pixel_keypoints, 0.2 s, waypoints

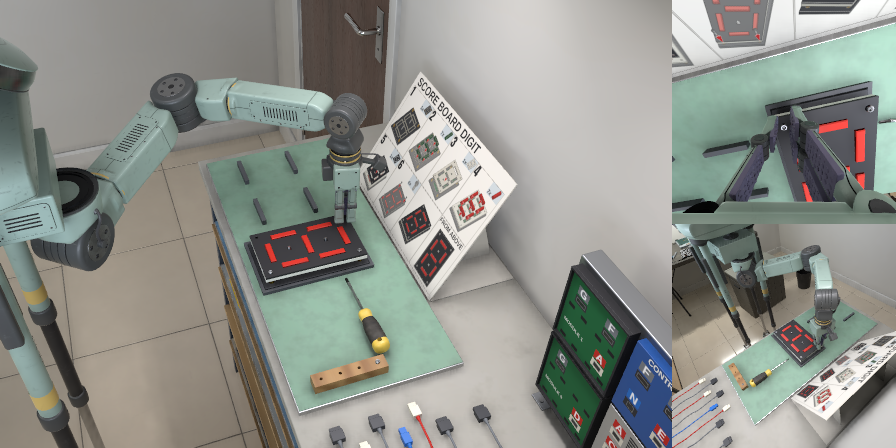R 18 -27 1590, 0 74 68, 10 67 -73, 15. Base. Camera 1115, 0 -74 -67

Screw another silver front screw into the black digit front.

R508412501503472500511485503 B500500500
